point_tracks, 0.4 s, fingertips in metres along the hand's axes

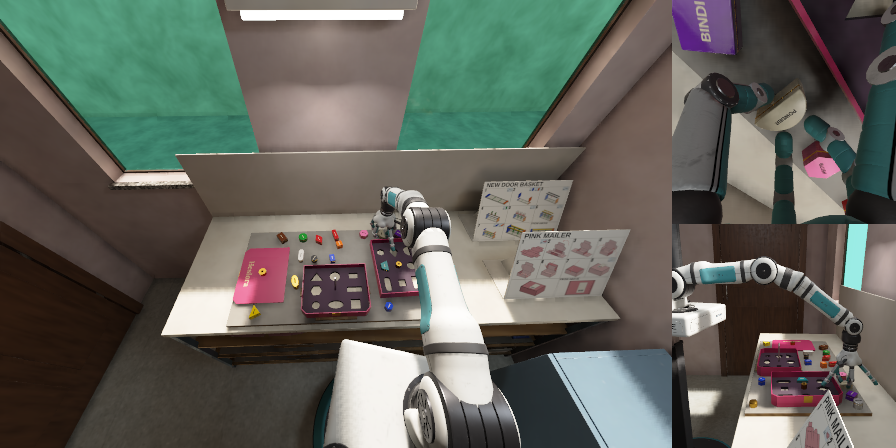R 228 45 1124, 0 66 75, -100 4 -4, 40, tips 0 -28 147, 107 -34 134, 16 23 147, -17 23 147, -112 -36 130. Base. Camera 921, 0 -65 -76
0: (384.4, 215.6, 1.033)
1: (386.3, 231.7, 1.125)
2: (374.4, 232.2, 1.123)
3 thumb: (0.000, -0.028, 0.147)
4 index: (0.107, -0.034, 0.134)
5 middle: (0.016, 0.023, 0.147)
6 ring: (-0.017, 0.023, 0.147)
7 little: (-0.112, -0.036, 0.130)
base: (0.000, 0.000, 0.000)

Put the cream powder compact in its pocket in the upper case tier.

0: (384.4, 215.8, 1.035)
1: (385.1, 231.9, 1.126)
2: (375.5, 232.3, 1.124)
3 thumb: (0.000, -0.022, 0.147)
4 index: (0.113, -0.036, 0.129)
5 middle: (0.013, 0.019, 0.147)
6 ring: (-0.013, 0.018, 0.147)
